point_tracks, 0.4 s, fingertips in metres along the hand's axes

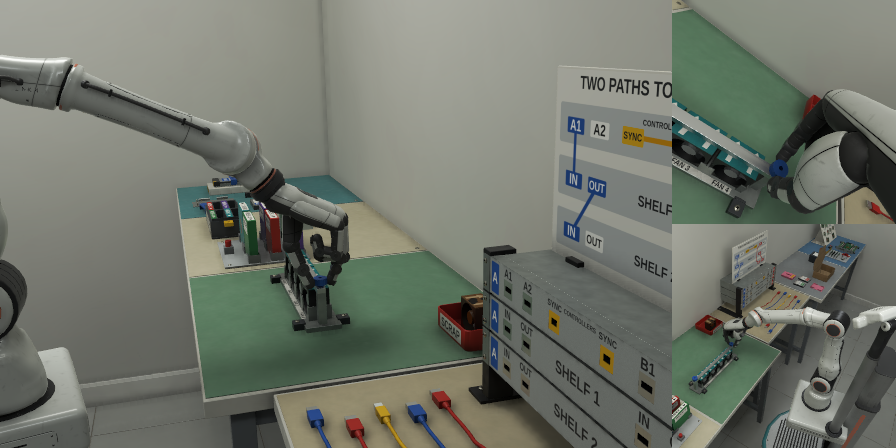R -29 97 1321, 8 96 27, 97 -14 21, 9, tips 19 45 177, 22 87 179, 9 63 99, -14 59 88, -31 58 80. Base. Camera 530, -4 -97 -25
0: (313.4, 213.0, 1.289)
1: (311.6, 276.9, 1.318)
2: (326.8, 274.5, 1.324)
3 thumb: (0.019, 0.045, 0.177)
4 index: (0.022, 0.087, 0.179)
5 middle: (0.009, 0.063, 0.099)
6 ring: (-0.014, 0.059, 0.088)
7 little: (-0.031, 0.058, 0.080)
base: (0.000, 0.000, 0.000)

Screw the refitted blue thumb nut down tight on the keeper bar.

0: (313.3, 212.9, 1.289)
1: (309.8, 277.1, 1.318)
2: (328.4, 274.2, 1.325)
3 thumb: (0.015, 0.041, 0.177)
4 index: (0.028, 0.090, 0.178)
7 little: (-0.030, 0.058, 0.079)
